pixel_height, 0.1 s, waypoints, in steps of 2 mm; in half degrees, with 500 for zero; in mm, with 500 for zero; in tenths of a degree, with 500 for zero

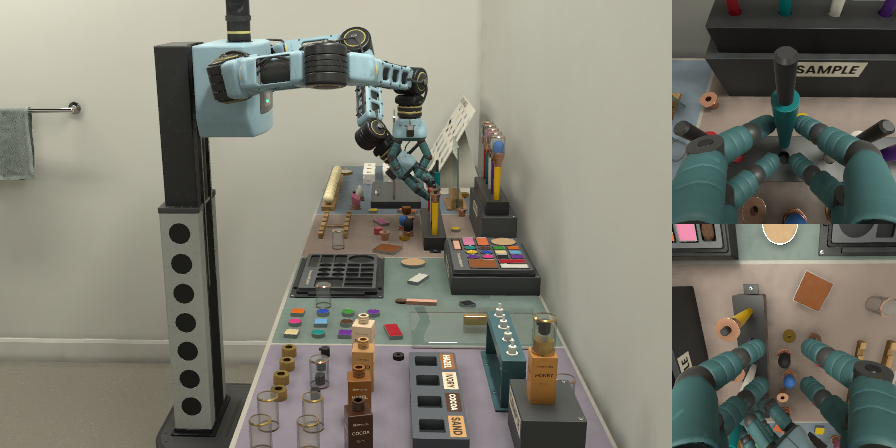R 175 413 1946, 0 100 0, -100 0 6, 28, tips 19 -22 131, 19 22 132, -19 22 131, -19 -22 131. L 246 499 2096, 72 69 -5, -7 0 -100, 13, tips 19 15 131, 19 -14 131, -19 -11 131, -19 12 131. Base. Camera 1424, 0 27 96, 100 2 0

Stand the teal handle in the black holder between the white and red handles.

R409170506500500500499i500500500m500500500r500500500 L425195455500500500497t500499500i500502500m500501499r500498499 B500500500
